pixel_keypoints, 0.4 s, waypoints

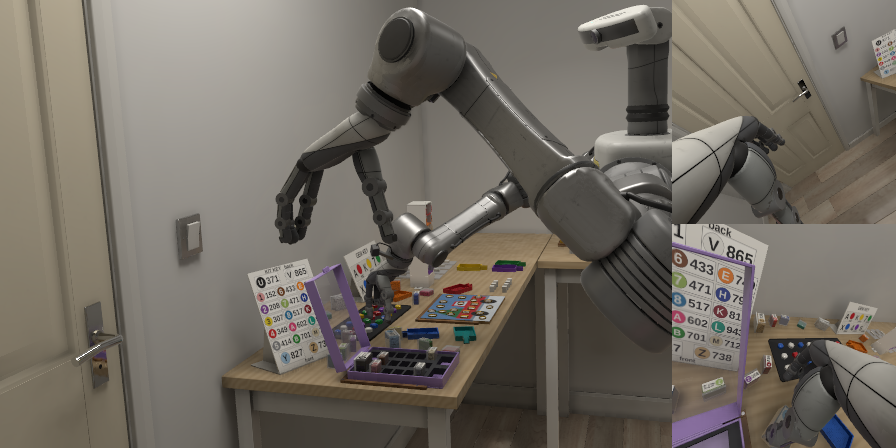R 103 223 1880, -4 100 -1, -41 0 91, 44, tips 12 9 134, 16 93 135, 7 47 80, -11 43 71. L 7 8 927, 6 99 16, 93 1 -38, 104, tips 9 10 133, 25 -112 135, 7 -113 135, -11 -113 131. Base. Camera 609, -6 -99 -16

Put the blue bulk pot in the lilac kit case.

R543562502548638500534632503t500500500i500500500m500500500r500500500 L499358504554508504459506504 B496513500
